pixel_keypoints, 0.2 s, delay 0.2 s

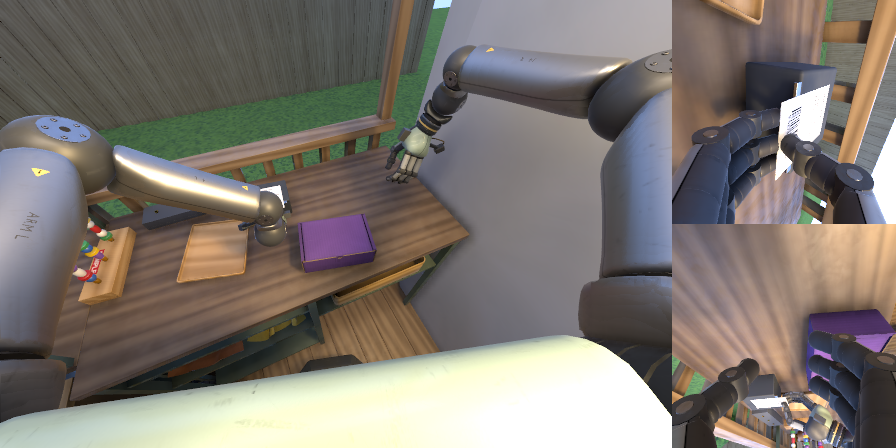R 177 -164 698, -40 60 69, 18 79 -58, 43, tips 0 -31 145, 23 30 147, 0 29 147, -23 30 146. L -212 -52 757, -23 -30 93, -17 -93 -34, 0, tips 0 6 143, 23 -10 147, 0 -9 143, -23 -10 147. Base. Head -7 53. Camera 657, 0 -60 -80

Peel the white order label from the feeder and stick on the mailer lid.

R581371500552410504559432496t500500500i500500500m500500500r500500500 L436489493436470494438479494t500488494i500500500m500515492r500499500 B500500500 E499501
